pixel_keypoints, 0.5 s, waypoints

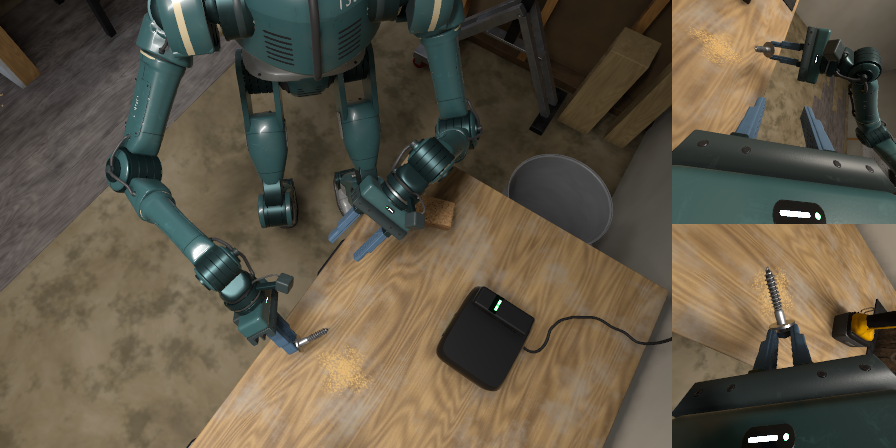R -86 221 839, 52 71 47, 7 52 -85, 18. L 21 37 806, -65 68 34, -76 -57 -31, 50. Camera 954, 1 -38 -92

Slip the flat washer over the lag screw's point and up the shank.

R424626489455681491458690510 L556460500496513500525545500
